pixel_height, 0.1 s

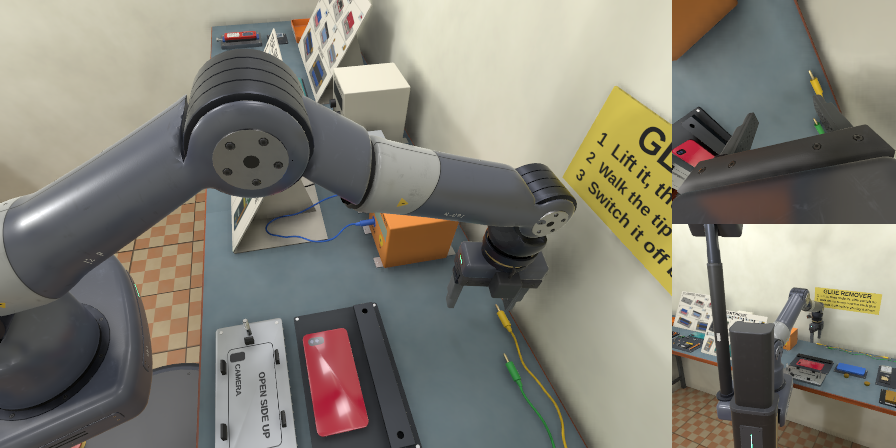R 234 538 326, 0 100 0, 100 0 -4, 81. Base. Camera 602, 0 74 68, 100 0 0

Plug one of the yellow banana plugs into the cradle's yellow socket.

R488305056500486500500 B500500500
